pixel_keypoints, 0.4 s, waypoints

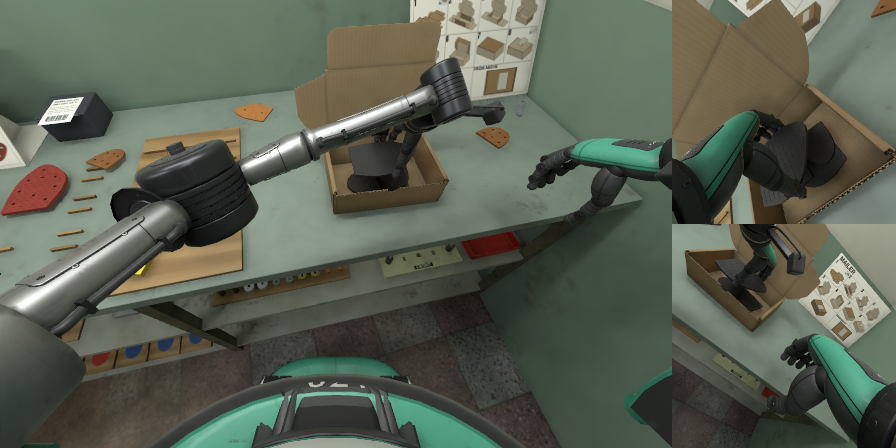R 359 -41 420, 0 55 83, -30 -79 53, 60, tips 15 9 124, 21 85 126, 4 84 125, -13 85 122, -27 87 109. L 123 -152 559, -17 55 81, 4 83 -56, 94, tips 15 8 124, 21 -100 125, 4 -103 126, -13 -98 122, -27 -95 107. Base. Head 0 50. Camera 478, 0 -55 -83

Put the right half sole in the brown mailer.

R783370499736491496697434502t500501500i500500500m500501500r500501500l500500500 L570364616554449610548405586t501482503i500513502m500504500r500500500l500498499 B500500500 E500500
